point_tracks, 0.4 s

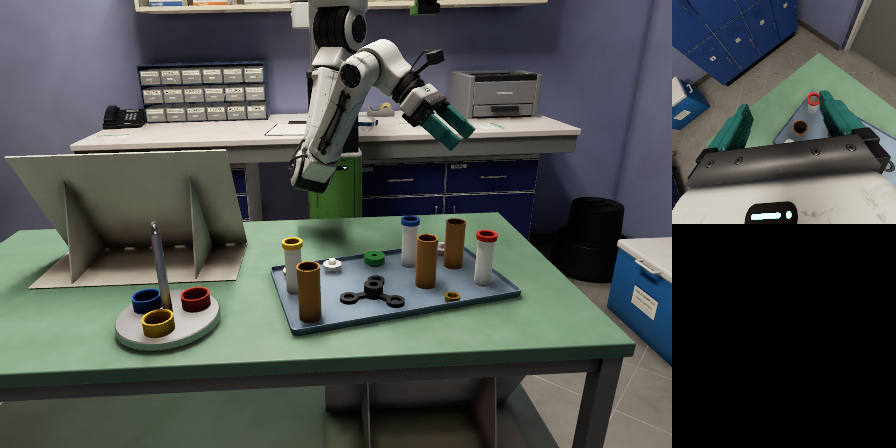R 243 -173 963, 71 69 -13, -48 35 -80, 94. Base. Camera 470, -2 -93 -36
0: (414.1, 94.7, 0.978)
1: (466.4, 129.3, 1.008)
2: (450.0, 141.1, 0.917)
base: (0.000, 0.000, 0.000)

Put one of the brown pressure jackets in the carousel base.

0: (414.3, 94.5, 0.978)
1: (466.6, 129.2, 1.009)
2: (450.3, 141.0, 0.917)
base: (0.016, -0.017, -0.001)
